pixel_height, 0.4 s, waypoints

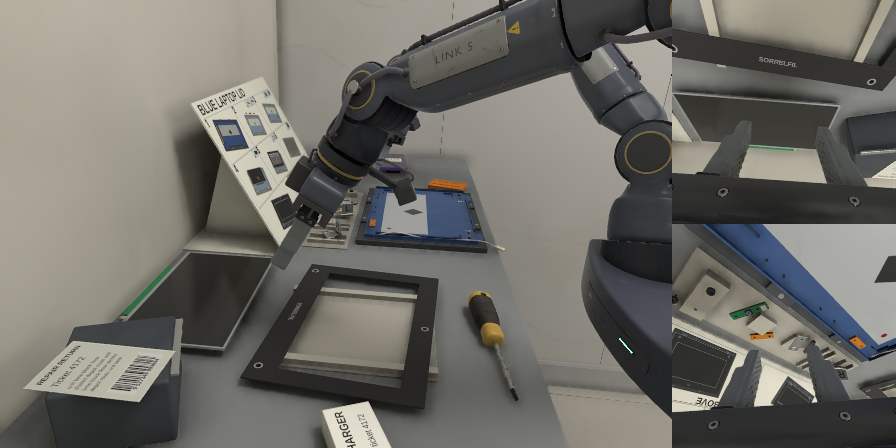R 67 306 1085, -37 86 -34, 67 0 -74, 43. L -59 278 608, -49 87 8, -14 0 -99, 60. Base. Camera 396, 0 37 93, 100 -1 0

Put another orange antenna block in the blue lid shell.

R337188045501500500500 L288246118500500500500 B500500500
